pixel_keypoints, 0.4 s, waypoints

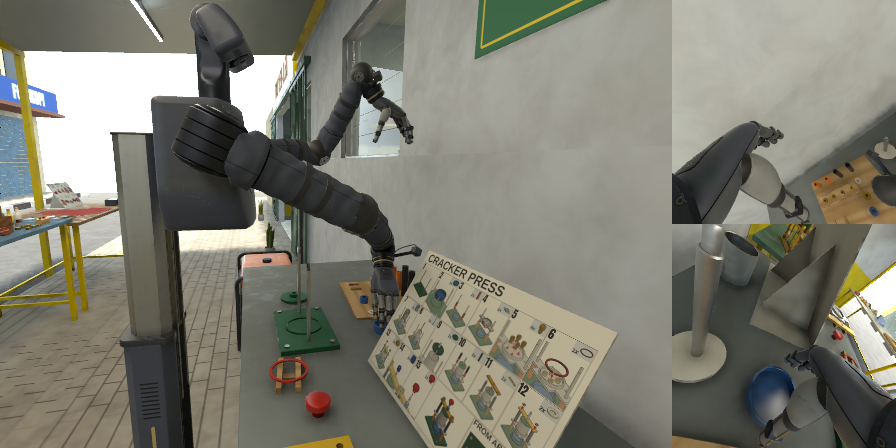R 151 261 975, -1 98 17, -2 17 -98, 96, tips 15 -12 123, 21 106 124, 4 106 125, -13 107 122, -28 104 102. L 184 -273 1117, -1 98 17, -98 2 -20, 96, tips 15 12 123, 21 -106 124, 4 -106 125, -13 -107 122, -28 -104 102. Base. Camera 466, 1 -98 -17

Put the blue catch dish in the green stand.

R554585504549634499555659508t500504501i500496501m500495500r500495500l500497502 L557315500 B500500500
